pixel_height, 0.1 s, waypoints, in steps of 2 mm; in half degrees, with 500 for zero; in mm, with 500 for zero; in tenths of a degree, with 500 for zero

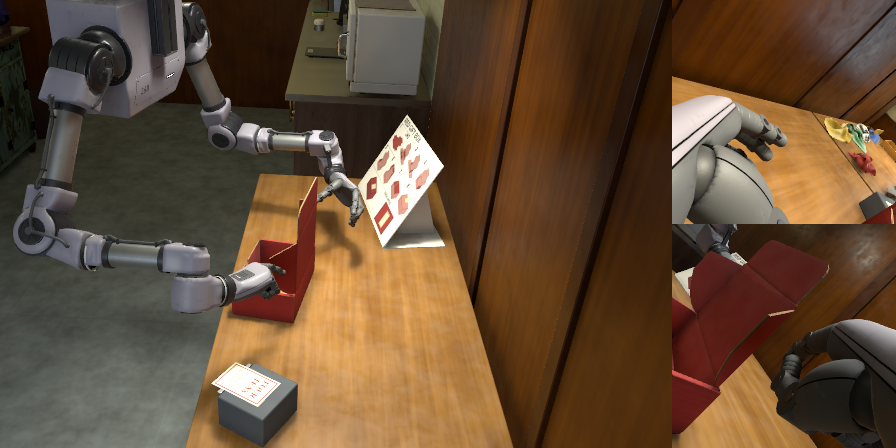R -105 833 1156, 46 82 33, 53 -55 64, 0, tips 32 78 94, 26 110 121, 5 40 64, -11 37 58, -27 36 54. L 37 805 1538, -41 24 -88, -91 -9 40, 96, tips 15 11 123, 26 -105 124, 5 -103 126, -15 -99 123, -39 -98 105. Base. Camera 1763, 2 49 87, 100 -5 0

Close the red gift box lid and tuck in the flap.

R267295465500500499500t500500500i500500500m500499500r500500500l500500500 L333207479t500498500i499507501m500501499r500497499l499498499 B500500500
